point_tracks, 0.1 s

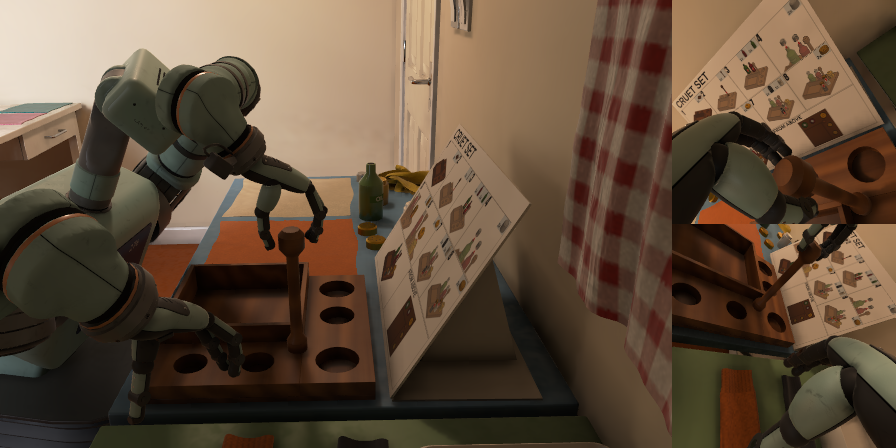R -144 154 546, 2 93 37, 69 -28 67, 81, tips 13 -10 103, 18 89 104, 3 90 105. L -57 17 735, 2 93 37, -92 17 -36, 44, tips 13 -11 104, 17 -68 105, 4 -67 105. Base. Camera 482, -2 -93 -37
0: (167.5, 271.8, 0.503)
1: (135.0, 412.0, 0.513)
2: (227.0, 362.2, 0.580)
3: (0.013, -0.010, 0.103)
4: (0.018, 0.089, 0.104)
5: (0.003, 0.090, 0.105)
10: (285.2, 144.5, 0.690)
11: (266.3, 240.9, 0.723)
12: (313.5, 232.2, 0.746)
13: (0.013, -0.011, 0.104)
14: (0.017, -0.068, 0.105)
15: (0.004, -0.067, 0.105)
base: (0.000, 0.000, 0.000)

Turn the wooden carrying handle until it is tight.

0: (167.4, 271.6, 0.503)
1: (134.9, 411.7, 0.513)
2: (226.9, 362.0, 0.580)
10: (285.3, 144.3, 0.691)
11: (269.7, 240.2, 0.725)
12: (310.4, 232.7, 0.745)
13: (0.013, -0.016, 0.104)
14: (0.017, -0.063, 0.105)
15: (0.004, -0.062, 0.105)
